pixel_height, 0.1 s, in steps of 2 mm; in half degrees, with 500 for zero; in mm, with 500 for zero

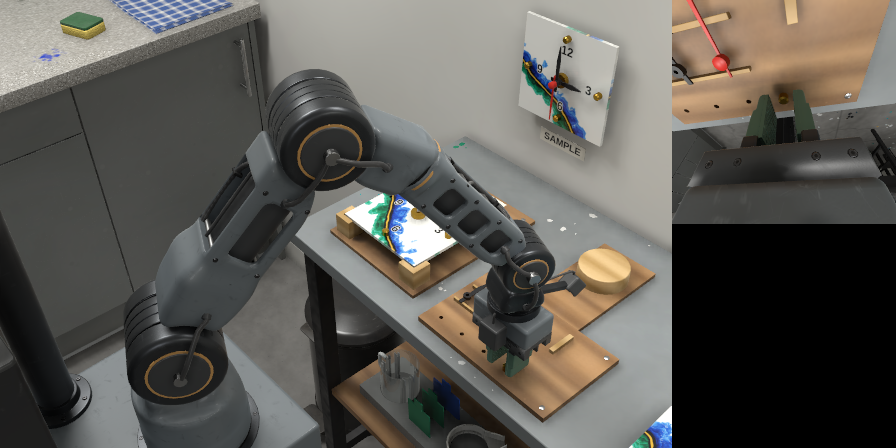R 189 859 743, 0 100 0, 61 0 -79, 24. Camera 1747, -4 63 78, 100 6 0

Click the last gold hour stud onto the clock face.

R506362437500500500476
